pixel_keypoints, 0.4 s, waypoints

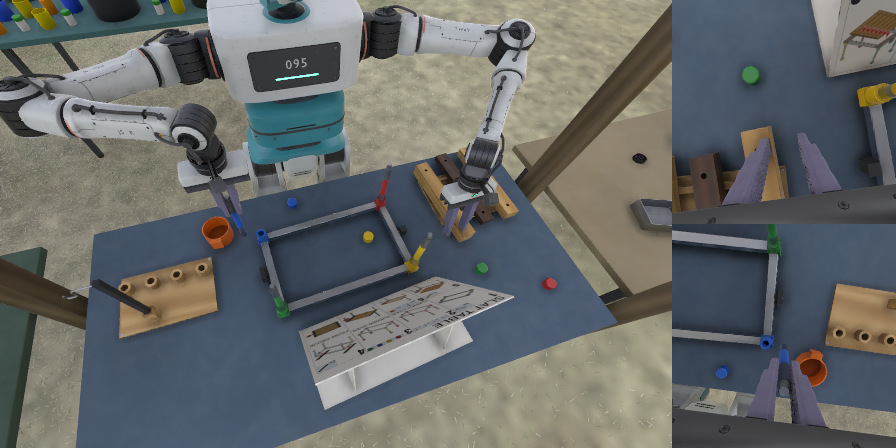R -251 -36 764, -3 50 86, -96 24 -17, 15. L 343 11 911, 4 66 75, -95 27 -18, 40. Base. Camera 854, 3 -50 -86

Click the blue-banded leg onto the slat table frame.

R402424520418469516410472520 L628460501608508500626500501 B500500500
